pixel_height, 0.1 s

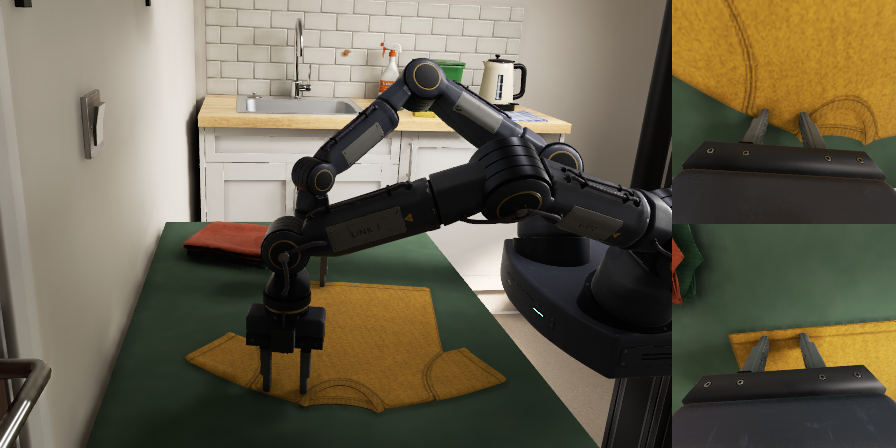R -32 537 1224, 0 100 0, 100 0 -6, 44. L -53 537 834, 0 100 1, 100 0 -5, 44. Base. Camera 551, 1 32 95, 100 -4 0

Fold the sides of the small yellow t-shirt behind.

R309280011500500500495 L285384010500500500495 B500500500
